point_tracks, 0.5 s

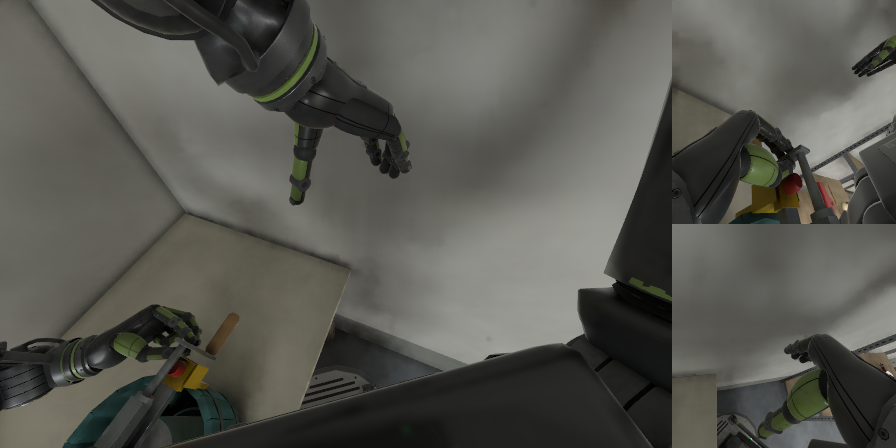R 6 -57 290, 0 61 79, 84 -43 33, 96, tips 15 -12 123, 21 106 124, 4 106 125, -13 107 122, -28 104 102. L -240 193 389, 95 29 -11, -29 74 -61, 1, tips 15 -38 124, 23 -54 126, 6 -54 126, -10 -43 56, -22 -42 51. Base. Camera 1434, 0 -62 -79
0: (343.1, 60.5, 0.195)
1: (297.0, 193.9, 0.270)
2: (378.3, 158.9, 0.309)
3: (0.015, -0.012, 0.123)
4: (0.021, 0.106, 0.124)
5: (0.004, 0.106, 0.125)
6: (-0.013, 0.107, 0.122)
7: (-0.028, 0.104, 0.102)
10: (121.6, 318.6, 0.402)
11: (181.2, 350.1, 0.382)
12: (189.9, 336.5, 0.395)
13: (0.015, -0.038, 0.124)
14: (0.023, -0.054, 0.126)
15: (0.006, -0.054, 0.126)
16: (-0.010, -0.043, 0.056)
17: (-0.022, -0.042, 0.051)
base: (0.000, 0.000, 0.000)

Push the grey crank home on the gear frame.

0: (342.8, 60.6, 0.194)
1: (296.6, 194.2, 0.270)
2: (378.2, 159.1, 0.308)
10: (123.2, 316.8, 0.403)
11: (182.6, 348.1, 0.383)
12: (191.0, 335.1, 0.396)
13: (0.017, -0.051, 0.119)
14: (0.021, -0.043, 0.122)
15: (0.005, -0.047, 0.122)
17: (-0.022, -0.042, 0.050)
